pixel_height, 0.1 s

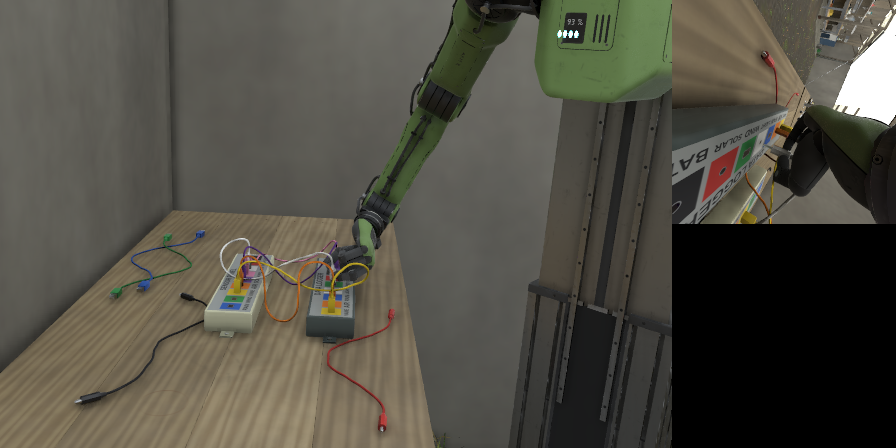R 5 463 1277, -83 40 -38, 46 11 -88, 2, tips 18 34 106, 18 57 107, 7 45 62, -10 44 55. Base. Camera 543, 1 27 96, 100 -4 0

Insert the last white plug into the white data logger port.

R328274078499501499498t501509496i502491495m500500499r500500500 B500500500
